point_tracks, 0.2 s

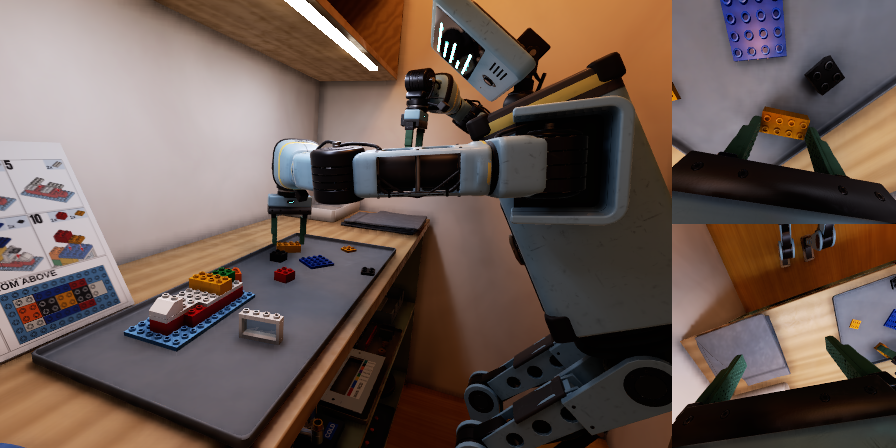R 243 -227 1078, -5 98 21, -46 17 -87, 110. L -128 42 924, -6 98 21, -97 0 -25, 62. Camera 1125, 6 -97 -22
0: (416.2, 110.9, 1.052)
1: (417.4, 151.1, 1.135)
2: (406.6, 150.5, 1.021)
10: (288.8, 194.4, 0.899)
11: (271.9, 238.8, 0.913)
12: (302.5, 238.5, 0.934)

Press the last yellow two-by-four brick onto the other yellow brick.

0: (416.2, 111.0, 1.052)
1: (417.4, 151.2, 1.135)
2: (406.6, 150.6, 1.021)
10: (288.7, 194.4, 0.899)
11: (275.0, 238.8, 0.915)
12: (299.6, 238.5, 0.932)
